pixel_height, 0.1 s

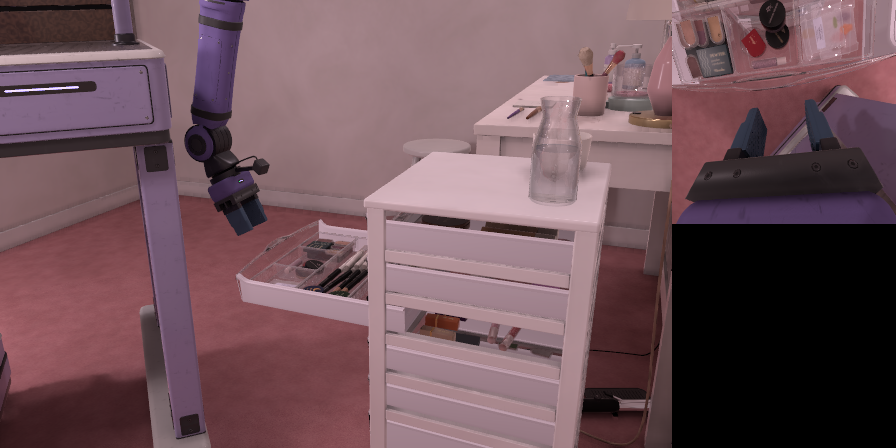R -189 400 1194, 41 89 -17, -39 0 -92, 49. Camera 504, -1 32 95, 100 3 0

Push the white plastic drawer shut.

R246242060496498490496
